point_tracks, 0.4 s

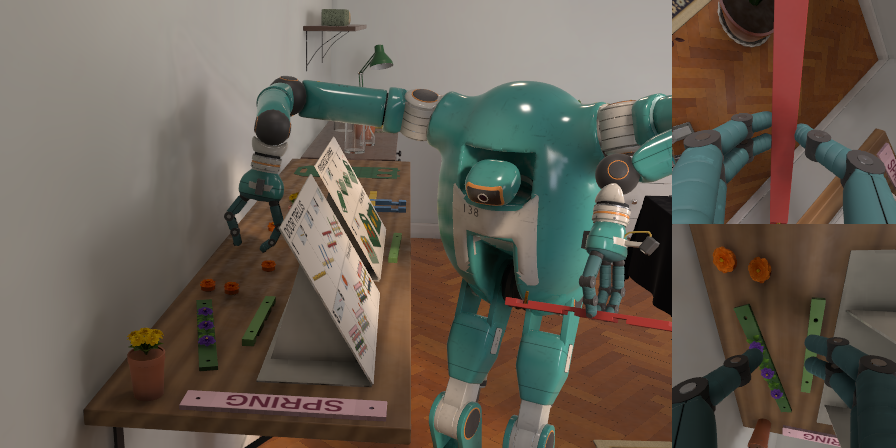R -171 36 1520, -19 97 13, 98 19 1, 38, tips 0 -28 145, 12 27 146, -12 27 146. L 436 144 1251, -20 97 -12, -69 -22 -69, 16, tips 0 17 145, 12 -17 146, -12 -17 146. Base. Camera 582, 1 -96 -27
0: (261.4, 182.7, 1.505)
1: (236.7, 237.7, 1.520)
2: (264.7, 243.2, 1.521)
3: (0.000, -0.028, 0.145)
4: (0.012, 0.027, 0.146)
5: (-0.012, 0.027, 0.146)
10: (606.3, 238.8, 1.265)
11: (590.5, 307.2, 1.238)
12: (600.2, 310.3, 1.264)
13: (0.000, 0.017, 0.145)
14: (0.012, -0.017, 0.146)
15: (-0.012, -0.017, 0.146)
base: (0.000, 0.000, 0.000)

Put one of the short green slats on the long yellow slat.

0: (262.5, 214.0, 1.455)
1: (248.2, 271.6, 1.489)
2: (277.1, 273.2, 1.484)
10: (606.5, 238.5, 1.265)
11: (592.6, 307.6, 1.244)
12: (598.3, 309.4, 1.258)
13: (0.000, -0.001, 0.137)
14: (0.012, -0.002, 0.140)
15: (-0.012, -0.002, 0.140)
